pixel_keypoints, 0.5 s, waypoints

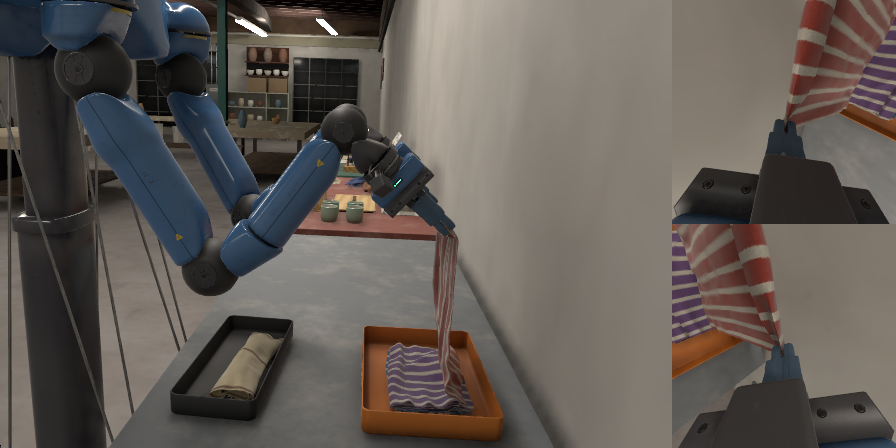R 177 2 943, 74 67 12, 68 -71 -19, 3. L 186 -46 1150, 73 67 12, -68 71 19, 3. Base. Camera 1342, 4 -97 -22

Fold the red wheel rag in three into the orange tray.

R537448507582532508594514507 L533422506571491507581477506 B500500500
